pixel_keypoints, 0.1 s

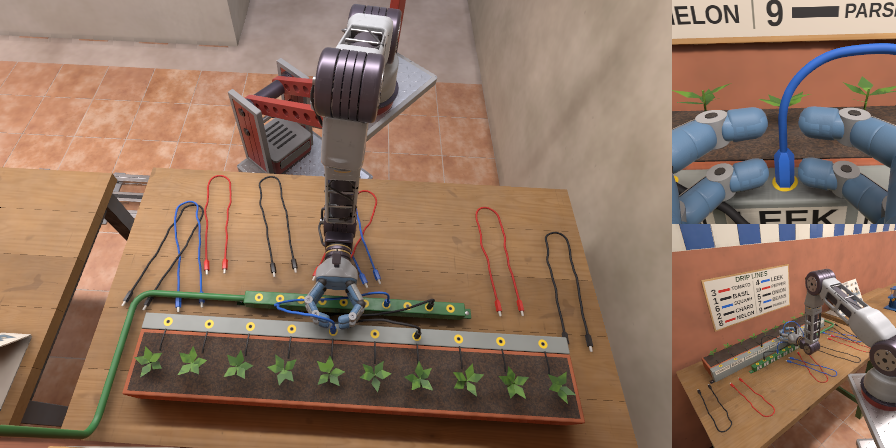R -5 214 830, -6 87 -50, -100 -6 2, 17, tips 19 -17 130, 18 17 130, -18 16 131, -18 -18 131. Base. Camera 939, 1 -49 -87

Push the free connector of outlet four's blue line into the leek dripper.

R501558509507636509487634510t500497500i500503500m500503500r500495500
